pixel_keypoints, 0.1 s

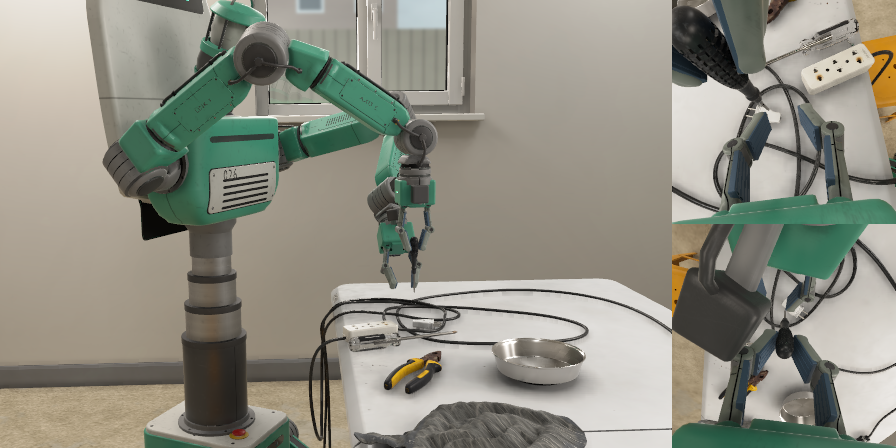R 159 42 1427, 1 99 15, 99 -3 14, 16. L 141 119 1461, 10 82 -56, -99 3 -14, 32. Base. Camera 1168, -1 -99 -15

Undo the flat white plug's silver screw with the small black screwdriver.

R580442499573530499587529498 L557514500554586500578584500 B500500500
